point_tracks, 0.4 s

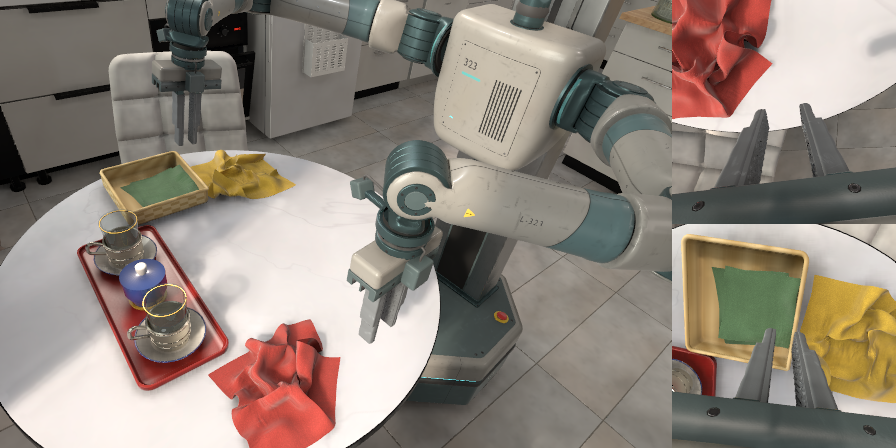R -331 -190 1016, -21 80 56, 76 -23 61, 19. L 62 148 678, -10 76 64, 71 -39 58, 36. Camera 1409, 11 -76 -64
0: (186.4, 84.3, 0.948)
1: (176.2, 138.0, 1.004)
2: (193.2, 135.9, 1.028)
10: (392.3, 266.3, 0.601)
11: (389.5, 313.6, 0.694)
12: (364.4, 333.3, 0.662)

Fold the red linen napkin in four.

0: (195.9, 97.4, 0.903)
1: (186.1, 153.0, 0.962)
2: (207.1, 149.1, 0.988)
10: (379.2, 273.9, 0.608)
11: (375.9, 317.9, 0.703)
12: (355.5, 341.6, 0.666)
